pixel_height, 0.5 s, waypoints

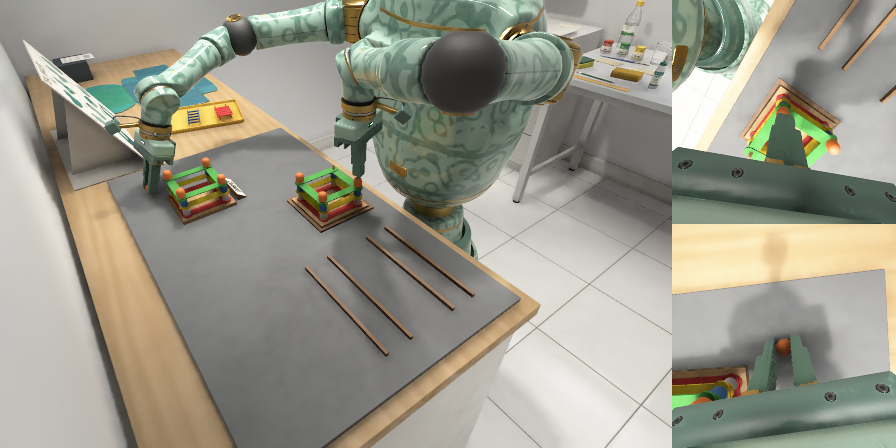R -453 520 801, -28 93 -25, -67 -1 74, 17. L 37 440 722, 0 100 0, -54 0 -84, 0. Base. Camera 550, -1 63 78, 100 2 0

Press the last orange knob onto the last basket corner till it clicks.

R150167078500492500491 L352166119500500500532 B500500500
